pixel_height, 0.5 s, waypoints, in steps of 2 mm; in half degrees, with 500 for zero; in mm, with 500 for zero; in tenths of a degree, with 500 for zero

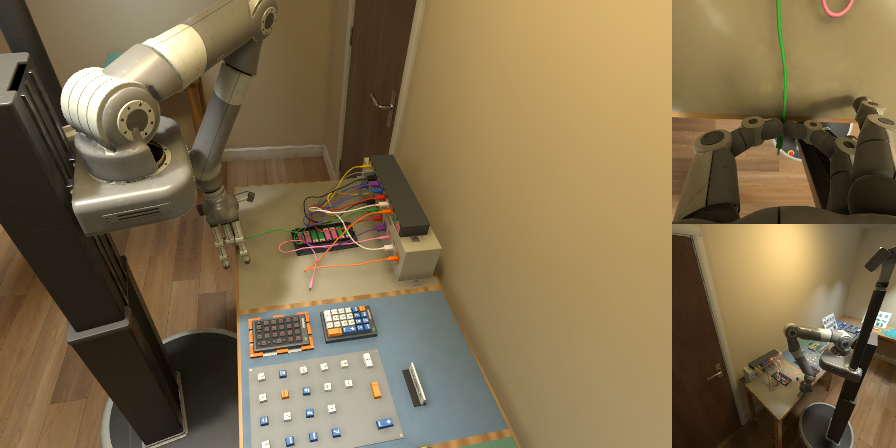R -255 891 874, 21 98 1, 20 -4 -98, 0, tips 0 -13 158, 30 99 175, 0 8 159, -30 102 174. Base. Camera 1716, 4 68 73, 100 -7 0

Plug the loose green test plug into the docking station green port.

R238233422499491506501t500521484i500500500m500470477r500507496 B500500500
